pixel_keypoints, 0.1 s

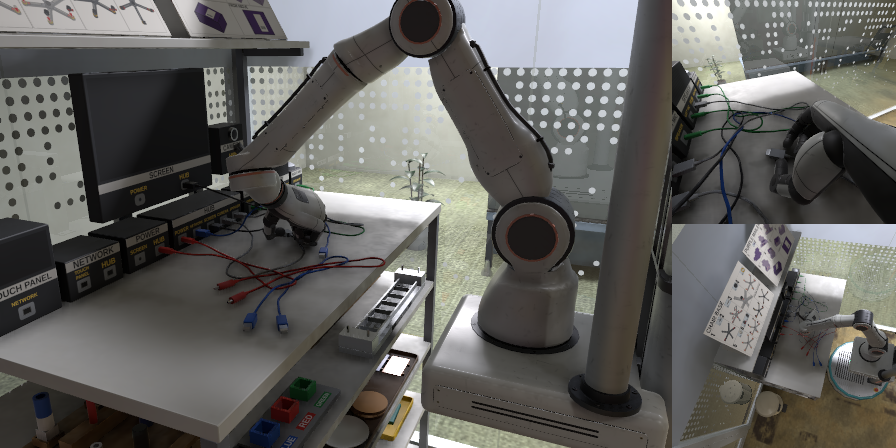R -108 27 1296, -24 62 74, 90 -14 41, 11, tips 25 43 154, 25 90 157, 9 62 105, -14 57 94, -30 55 85. Base. Camera 415, -1 -95 -30

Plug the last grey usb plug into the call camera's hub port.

R464467500449518501458516499t500500500i500500500m500500500r500500500l500500500 B500500500
